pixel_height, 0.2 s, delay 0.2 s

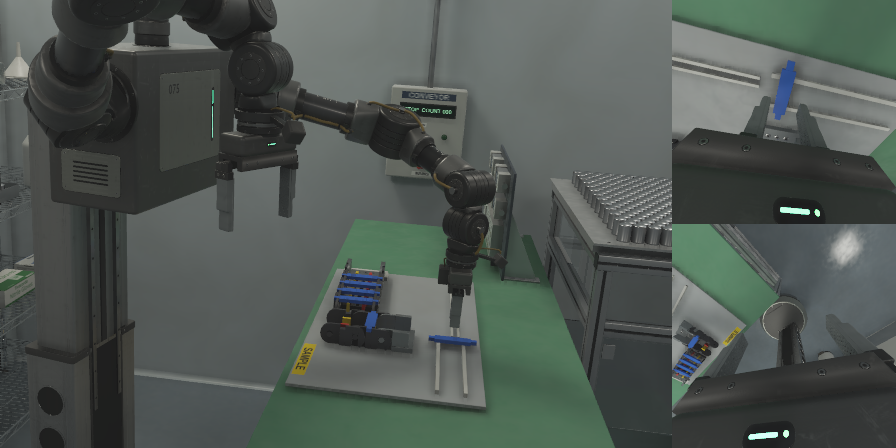R -97 279 1069, 1 100 0, -63 0 -78, 110. L 294 606 1546, -1 100 1, -14 1 -99, 38. Base. Camera 687, 2 26 97, 100 -6 0

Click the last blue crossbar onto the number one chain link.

R256214408 L454321069499500500500 B500500500
